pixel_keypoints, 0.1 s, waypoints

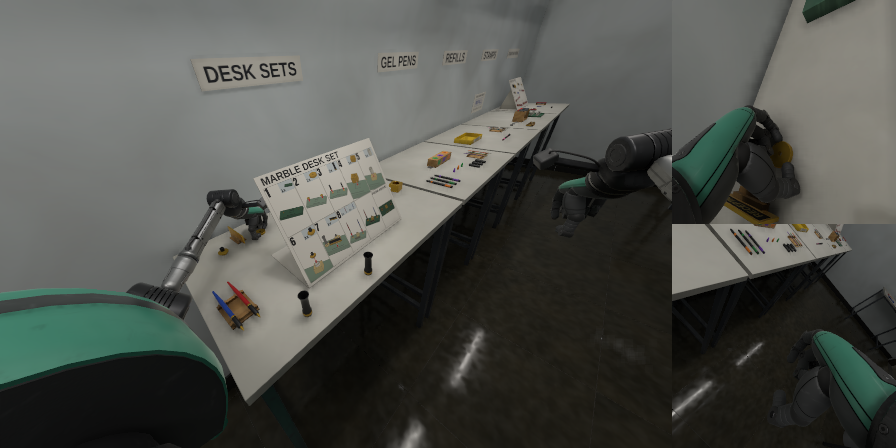R 479 6 488, 8 83 55, 49 -51 70, 26, tips 16 19 107, 16 76 108, 6 43 75, -10 40 66, -22 39 60. L -266 35 805, 8 83 55, -13 55 -82, 18, tips 17 -23 106, 17 -69 107, 6 -43 68, -10 -40 61, -21 -39 55. Base. Head 35 27. Camera 451, -8 -83 -55

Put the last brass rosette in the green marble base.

R746424502719512496715493505t500500500i500500500m500500500r500499499l500500500 L416470502424517507428511496t500498499i500504499m500500498r500500498l501499499 B500500500
